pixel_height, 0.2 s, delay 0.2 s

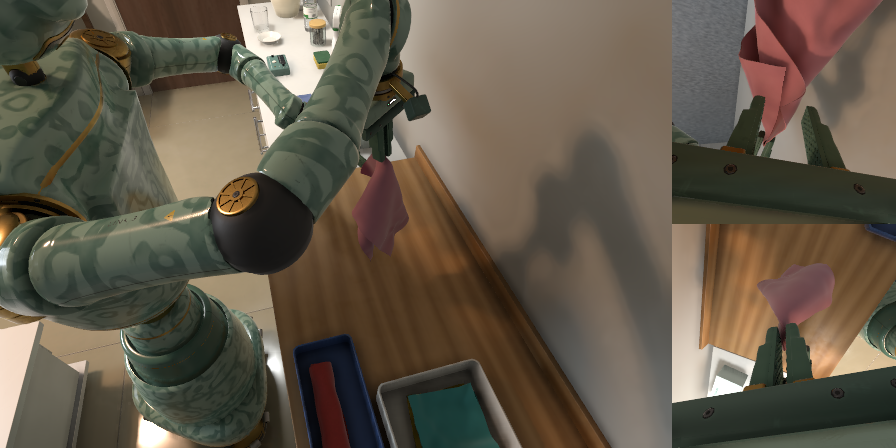R 72 404 496, 14 99 7, -68 14 -72, 6. L 27 503 568, 61 4 -80, 80 1 61, 38. Base. Camera 767, -1 77 64, 100 1 0

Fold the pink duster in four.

R381150363500500500498 L360173267498487498497 B500500500
